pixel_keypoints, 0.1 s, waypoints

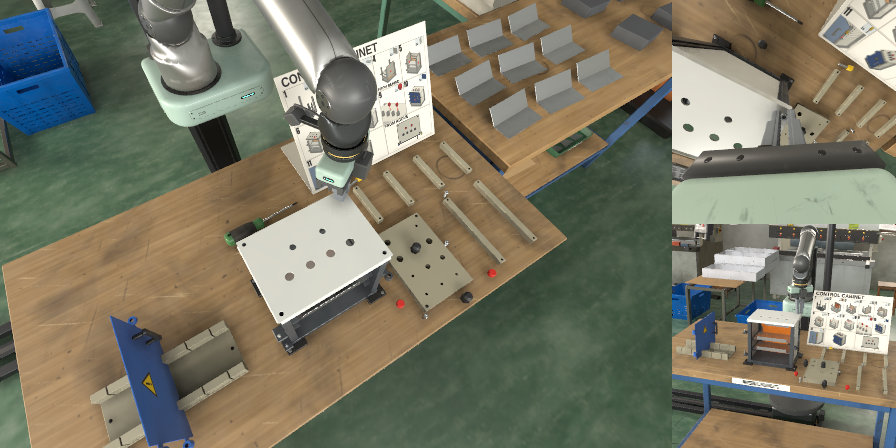R 11 -61 617, -1 47 88, 41 -80 44, 10. Base. Camera 750, 2 -47 -88

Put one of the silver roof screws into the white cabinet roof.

R507386502499464497509438507 B500500500
